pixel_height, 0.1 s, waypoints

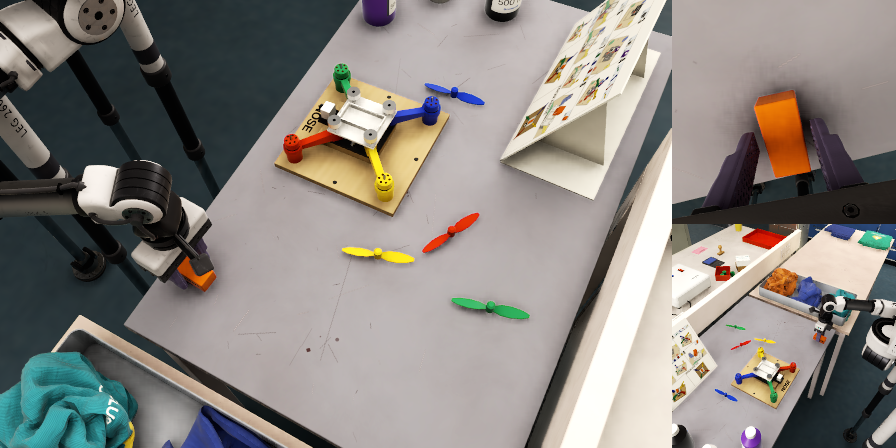R -288 869 415, 0 100 0, -54 0 -84, 45. Base. Camera 896, -6 87 49, 100 7 0

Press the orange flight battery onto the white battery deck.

R191268024 B500500500
